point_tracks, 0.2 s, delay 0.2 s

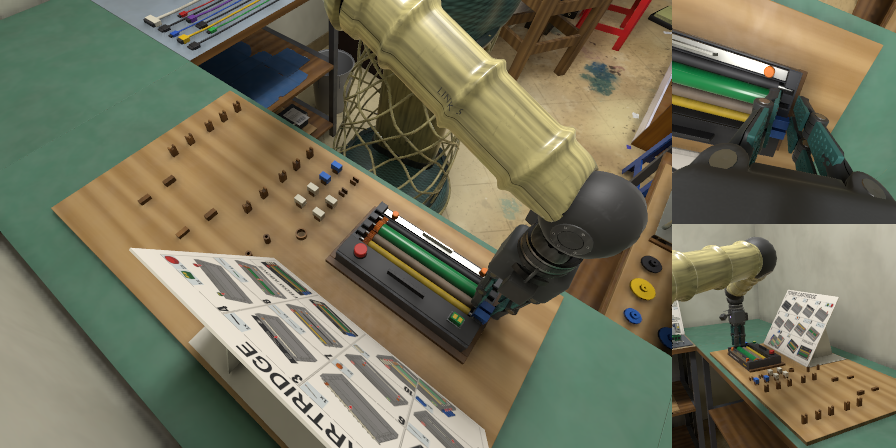R 248 113 538, -2 53 85, 78 54 -32, 21. Camera 585, 1 -52 -85
0: (532.1, 262.0, 0.436)
1: (481.6, 287.2, 0.545)
2: (505.8, 303.1, 0.532)

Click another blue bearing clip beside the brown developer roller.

0: (531.9, 262.3, 0.436)
1: (478.7, 285.5, 0.546)
2: (508.8, 305.4, 0.530)
